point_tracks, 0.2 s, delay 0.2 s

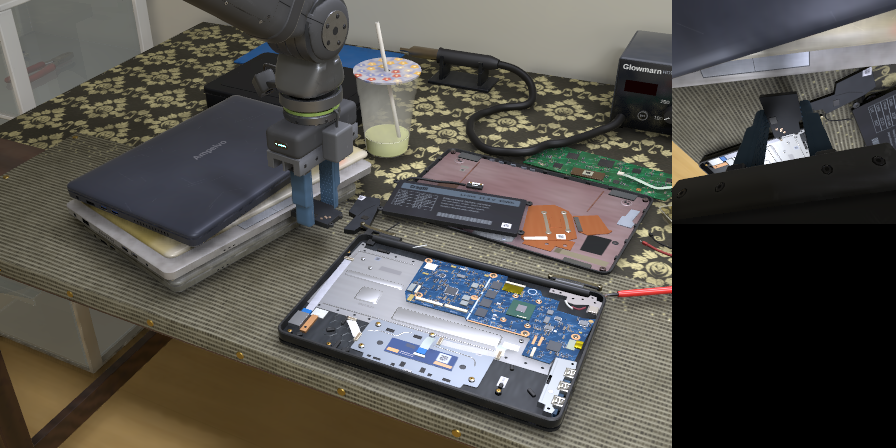R -22 -21 954, 4 84 54, 58 -46 67, 37. Camera 548, -4 -84 -54
0: (311.0, 113.4, 0.889)
1: (301.8, 216.0, 0.935)
2: (330.6, 194.7, 0.973)

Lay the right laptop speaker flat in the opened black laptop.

0: (341.9, 143.6, 0.821)
1: (333.4, 250.7, 0.870)
2: (356.2, 229.9, 0.903)
